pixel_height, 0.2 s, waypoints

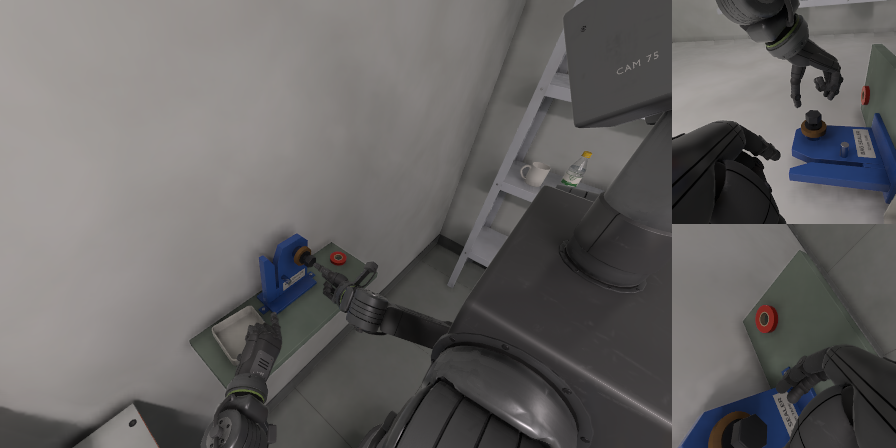R 9 576 534, -75 0 66, 37 83 42, 54, tips 13 6 105, 20 72 105, 5 72 105, -8 34 56, -18 33 50. L -115 569 341, -42 50 76, -57 50 -65, 60, tips 13 11 103, 13 -89 104, 5 -36 63, -9 -34 55, -18 -32 50. Base. Camera 715, 5 62 78, 100 -7 0

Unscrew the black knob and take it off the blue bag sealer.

R317266138496500503494t500502500i500497500m500497500r500500500l501500500 L257335145500500500501t500500500i500500500m500500500r500500500l501500500 B500500500
